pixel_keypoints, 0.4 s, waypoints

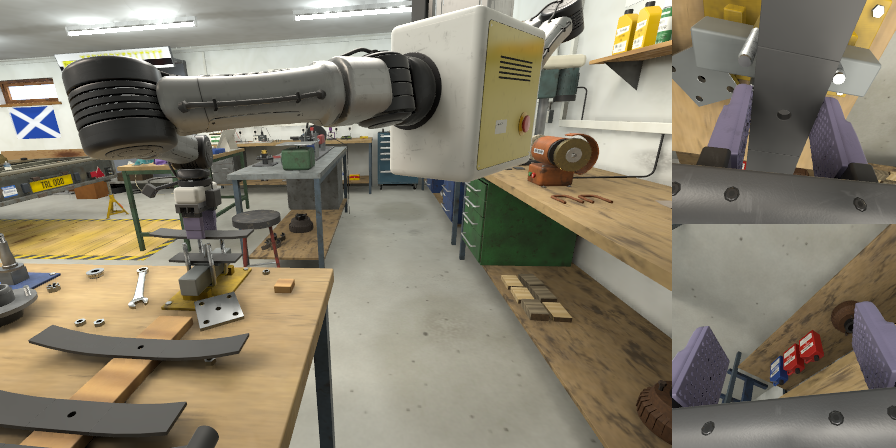R 383 -343 1180, 4 95 30, 72 -24 65, 94. L -304 14 769, 3 96 27, 12 -27 96, 45. Base. Camera 383, -4 -95 -30

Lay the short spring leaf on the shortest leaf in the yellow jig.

R610297500 L361452514374523507363534520
